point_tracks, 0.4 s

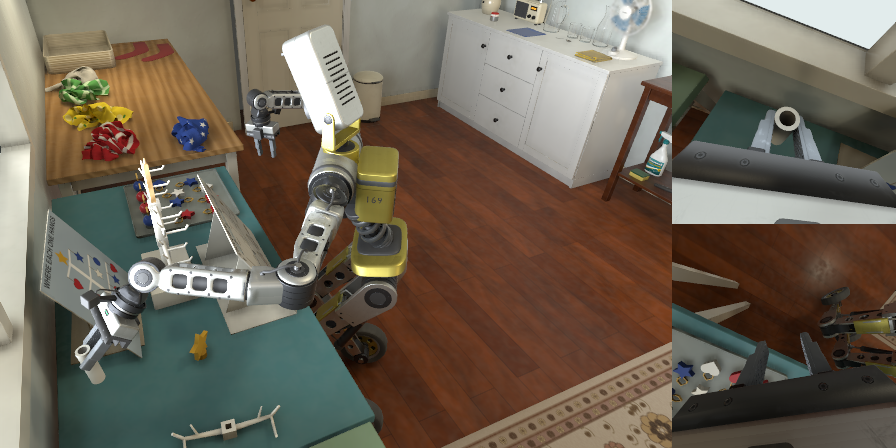R -255 -264 1840, 7 79 61, 93 18 -33, 45. L -494 265 983, -60 80 3, -58 -47 67, 25. Base. Camera 1026, 2 -82 -58
0: (260.8, 122.1, 1.767)
1: (258.3, 150.6, 1.851)
2: (273.8, 152.8, 1.829)
10: (120.6, 309.1, 0.979)
11: (81.9, 349.9, 0.998)
12: (87.6, 364.8, 0.968)
base: (0.000, 0.000, 0.000)

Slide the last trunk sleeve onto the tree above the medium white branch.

0: (260.8, 122.0, 1.767)
1: (258.2, 150.6, 1.851)
2: (273.8, 152.8, 1.830)
10: (127.8, 253.3, 0.995)
11: (91.9, 292.9, 1.020)
12: (92.6, 299.5, 1.004)
